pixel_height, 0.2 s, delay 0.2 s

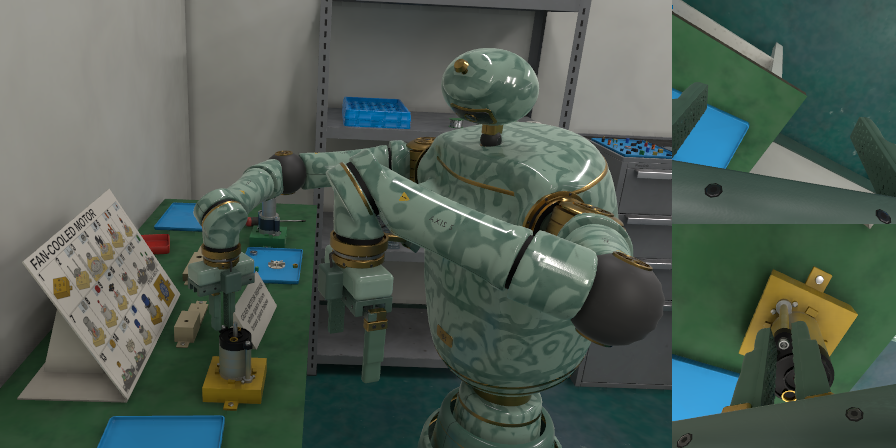R -184 553 996, 0 100 0, 78 0 62, 14. L 40 403 675, 0 100 0, 34 0 -94, 110. Base. Camera 672, 2 33 94, 100 -5 0

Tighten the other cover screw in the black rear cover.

R221321118500441500486 L351345269 B500500500
